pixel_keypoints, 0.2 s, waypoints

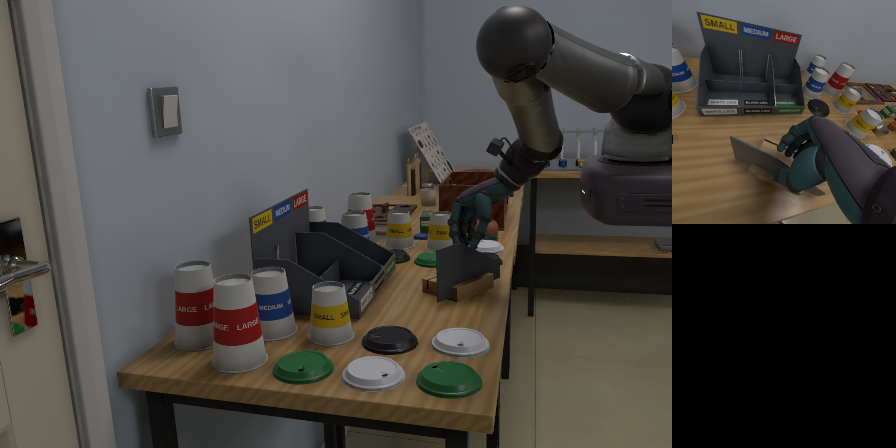R 258 33 1205, -20 98 -4, -66 -10 75, 22, tips 15 28 124, 21 65 125, 4 65 125, -12 66 122, -28 68 109. Base. Camera 427, -5 -97 -22

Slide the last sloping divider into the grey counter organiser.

R638449500634539502619535498t499499500i500500500m500500500l500499500 B500500500
